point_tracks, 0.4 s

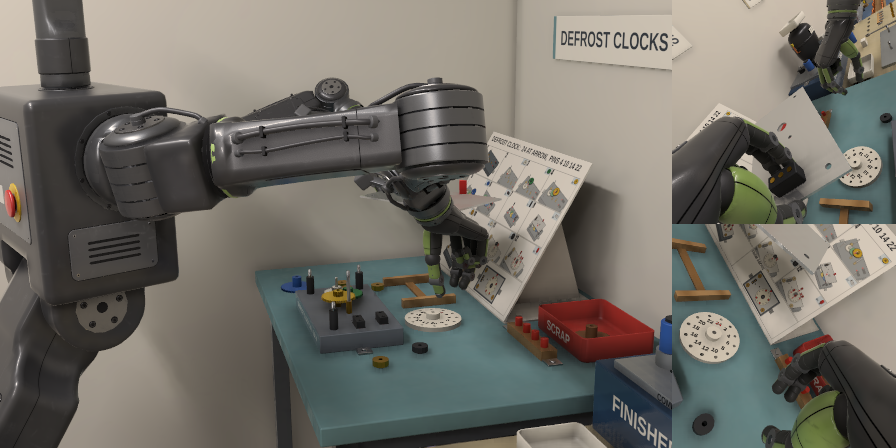R 171 90 1268, 5 97 26, 69 -22 69, 31, tips 15 24 125, 24 70 125, 6 70 125, -10 40 66, -22 39 59. L 98 -69 1533, 25 97 -2, -64 18 75, 26, tips 16 -25 124, 24 -66 126, 6 -66 126, -11 -43 56, -22 -42 51. Base. Camera 514, -3 -97 -24
0: (447.5, 205.1, 1.237)
1: (438.3, 287.1, 1.250)
2: (458.5, 278.1, 1.285)
3: (0.015, 0.024, 0.125)
4: (0.024, 0.070, 0.125)
5: (0.006, 0.070, 0.125)
6: (-0.010, 0.040, 0.066)
7: (-0.022, 0.039, 0.059)
10: (372.1, 121.6, 1.535)
11: (380.0, 187.9, 1.550)
12: (397.4, 182.5, 1.516)
13: (0.016, -0.025, 0.124)
14: (0.024, -0.066, 0.126)
15: (0.006, -0.066, 0.126)
16: (-0.011, -0.043, 0.056)
17: (-0.022, -0.042, 0.051)
base: (0.000, 0.000, 0.000)

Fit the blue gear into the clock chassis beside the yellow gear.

0: (381.4, 197.1, 1.269)
1: (374.0, 277.4, 1.280)
2: (392.3, 268.4, 1.320)
7: (-0.021, 0.039, 0.059)
10: (371.7, 121.1, 1.536)
11: (382.8, 186.5, 1.544)
12: (394.4, 182.8, 1.521)
13: (0.018, -0.050, 0.116)
14: (0.022, -0.051, 0.122)
15: (0.006, -0.053, 0.120)
